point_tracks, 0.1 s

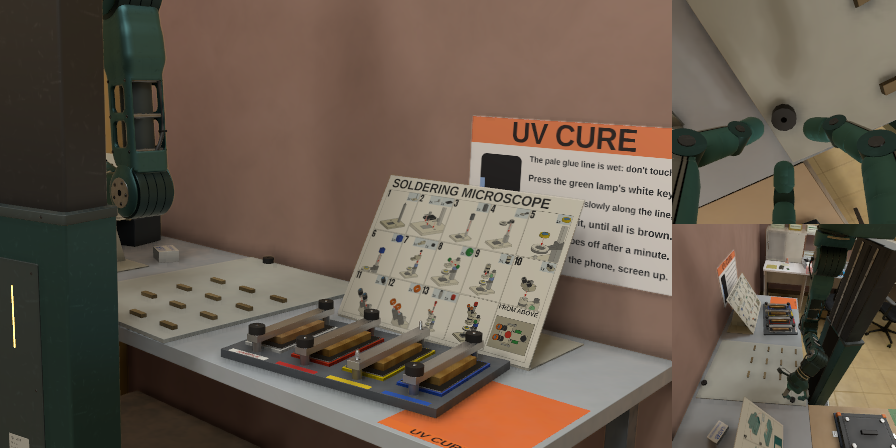R -517 76 1726, -3 98 18, -21 17 -96, 39, tips 0 -28 153, 24 14 153, -24 14 152. Base. Camera 467, 2 -98 -18
0: (83.2, 202.5, 1.704)
1: (91.7, 256.9, 1.754)
2: (77.5, 262.9, 1.698)
3: (0.000, -0.028, 0.153)
4: (0.024, 0.014, 0.153)
5: (-0.024, 0.014, 0.152)
base: (0.000, 0.000, 0.000)

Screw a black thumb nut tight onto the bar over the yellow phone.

0: (83.3, 204.5, 1.705)
1: (91.8, 258.8, 1.755)
2: (77.5, 264.9, 1.698)
5: (-0.024, 0.014, 0.153)
